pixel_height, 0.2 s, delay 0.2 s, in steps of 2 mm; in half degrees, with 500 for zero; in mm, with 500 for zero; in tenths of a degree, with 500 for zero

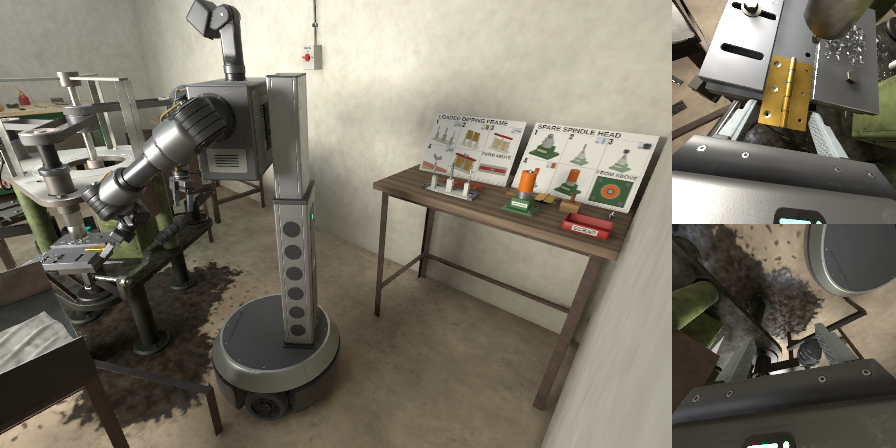R -652 578 1344, -8 99 -12, 83 0 -56, 82. L -884 678 1153, -67 74 -6, -11 -2 99, 74. Base. Camera 1330, 0 44 90, 100 0 0

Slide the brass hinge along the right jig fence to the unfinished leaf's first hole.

R182205376 L109247328 B500500500
